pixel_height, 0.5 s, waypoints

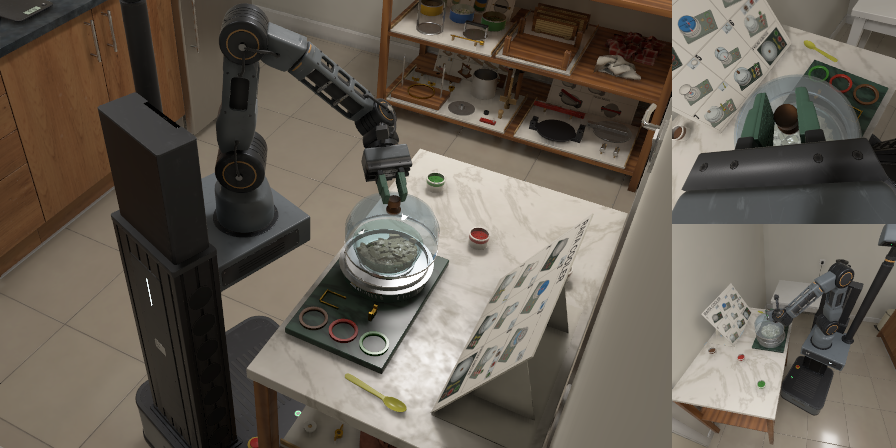R 144 971 1228, 20 40 -90, -98 3 -20, 27. Base. Camera 1222, 1 65 76, 100 -2 0

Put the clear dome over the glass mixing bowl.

R390207216500501500473 B500500500
